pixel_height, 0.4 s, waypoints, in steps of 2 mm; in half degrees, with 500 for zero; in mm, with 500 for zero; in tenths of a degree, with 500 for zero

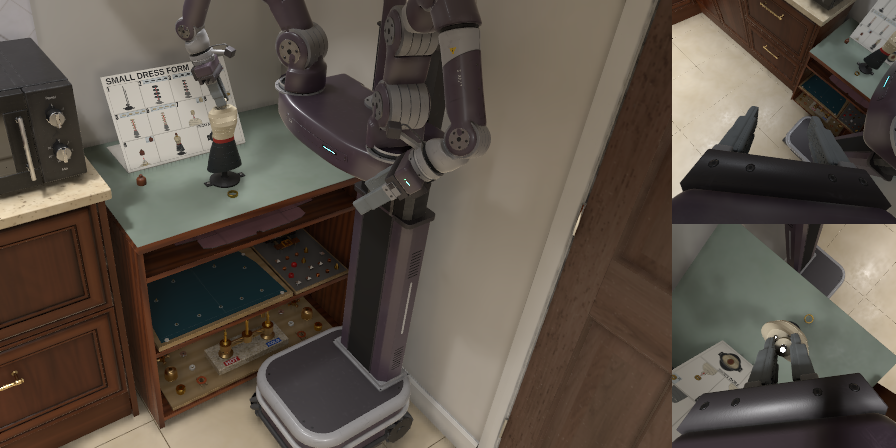R -275 809 1731, 37 93 -3, -7 -1 -100, 21. L 110 650 1016, -68 70 22, 32 1 95, 69. Base. Camera 1884, 4 58 81, 100 -7 0

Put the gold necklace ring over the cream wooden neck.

R221100537500500500517 L368194617500500500500 B500500500
